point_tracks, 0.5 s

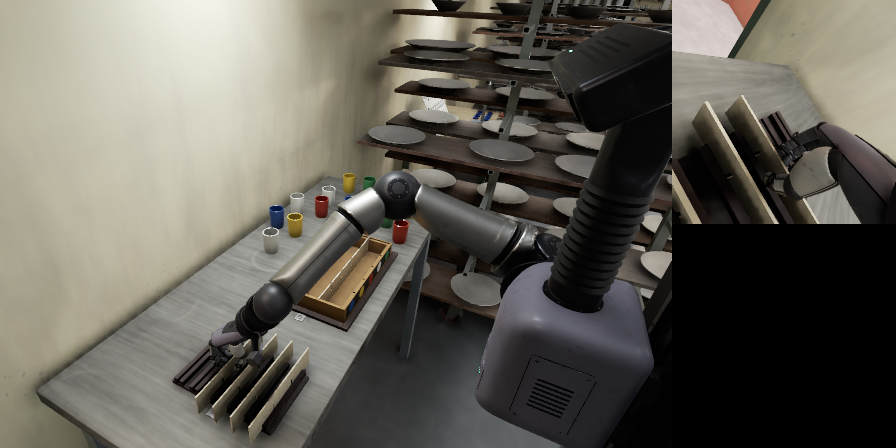R -213 282 794, -3 87 50, -97 -14 19, 18, tips 13 24 105, 18 54 105, 4 54 105, -11 54 102. Base. Camera 696, 4 -86 -50
0: (221.8, 319.3, 0.734)
1: (237.3, 365.7, 0.791)
2: (220.1, 361.8, 0.798)
3: (0.013, 0.024, 0.105)
4: (0.018, 0.054, 0.105)
5: (0.004, 0.054, 0.105)
6: (-0.011, 0.054, 0.102)
base: (0.000, 0.000, 0.000)

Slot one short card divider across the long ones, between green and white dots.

0: (222.0, 319.5, 0.735)
1: (235.5, 365.5, 0.792)
2: (222.2, 362.4, 0.798)
3: (0.013, 0.031, 0.104)
4: (0.019, 0.052, 0.105)
5: (0.003, 0.051, 0.104)
6: (-0.012, 0.052, 0.102)
